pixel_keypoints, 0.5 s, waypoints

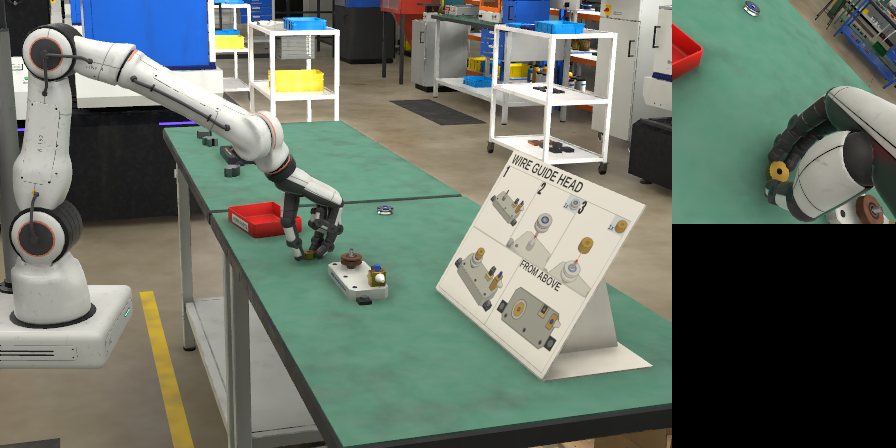R -55 53 1989, -1 96 28, 84 -14 52, 20, tips 21 43 176, 34 84 178, 9 84 178, -14 60 79, -31 60 72. Base. Camera 620, 0 -96 -27

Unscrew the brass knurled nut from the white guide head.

R473453500463539499483533501t500496500i500505500m500505500r500500500l501500500
